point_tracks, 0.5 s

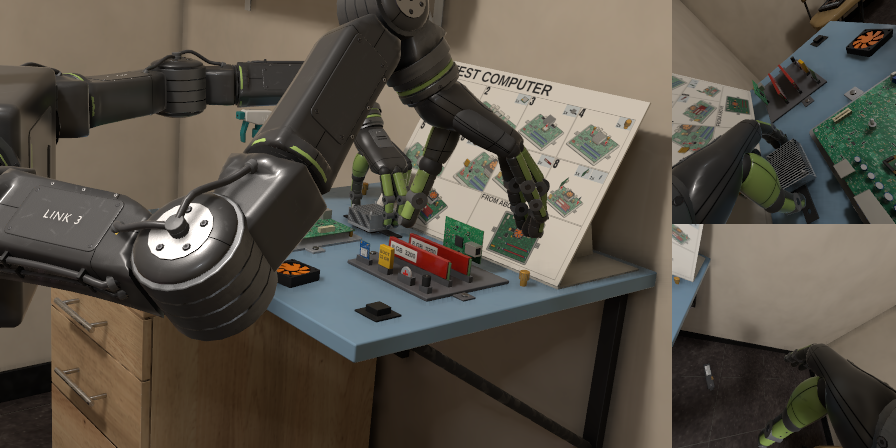R 128 -6 965, -8 96 28, 99 4 15, 96, tips 15 -12 123, 21 106 124, 4 106 125, -13 107 122, -28 104 102. L 62 -19 1640, -8 96 28, -60 -27 75, 75, tips 15 -1 124, 24 -92 126, 6 -92 125, -10 -40 66, -21 -39 59. Base. Camera 1253, 7 -96 -28
0: (481.5, 94.4, 0.931)
1: (408.6, 214.7, 0.957)
2: (524.2, 219.0, 0.974)
3: (0.015, -0.012, 0.123)
4: (0.021, 0.106, 0.124)
5: (0.004, 0.106, 0.125)
6: (-0.013, 0.107, 0.122)
7: (-0.028, 0.104, 0.102)
10: (379.4, 140.0, 1.607)
11: (354.7, 203.8, 1.676)
12: (391.2, 218.9, 1.605)
13: (0.015, -0.001, 0.124)
14: (0.024, -0.092, 0.126)
15: (0.006, -0.092, 0.125)
16: (-0.010, -0.040, 0.066)
17: (-0.021, -0.039, 0.059)
base: (0.000, 0.000, 0.000)

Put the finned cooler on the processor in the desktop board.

0: (481.5, 94.3, 0.931)
1: (408.5, 214.6, 0.957)
2: (524.2, 219.0, 0.974)
10: (379.3, 139.8, 1.607)
11: (361.2, 206.3, 1.663)
12: (384.1, 215.8, 1.618)
13: (0.015, -0.017, 0.124)
14: (0.024, -0.080, 0.125)
15: (0.006, -0.079, 0.125)
16: (-0.009, -0.040, 0.065)
17: (-0.021, -0.039, 0.058)
